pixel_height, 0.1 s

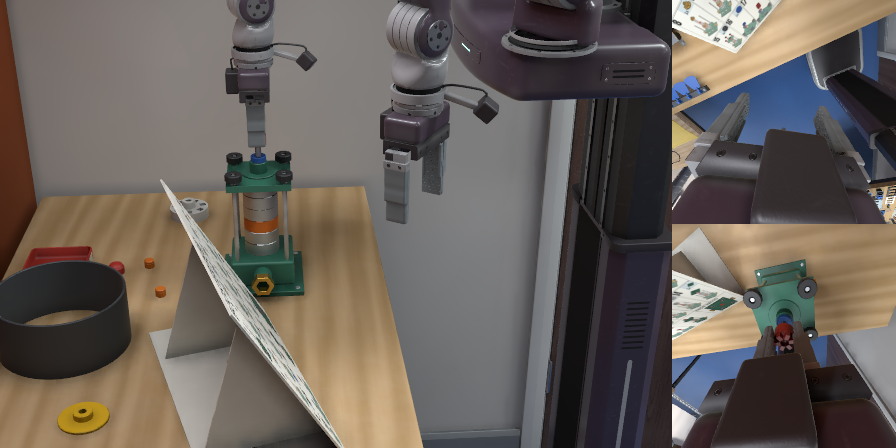R -136 588 1550, 0 100 0, -6 0 100, 27. L 100 537 1182, 0 100 0, 50 0 86, 94. Base. Camera 855, 0 44 90, 100 1 0

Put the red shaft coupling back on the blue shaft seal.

R256140258500500500474 L414197318 B500500500
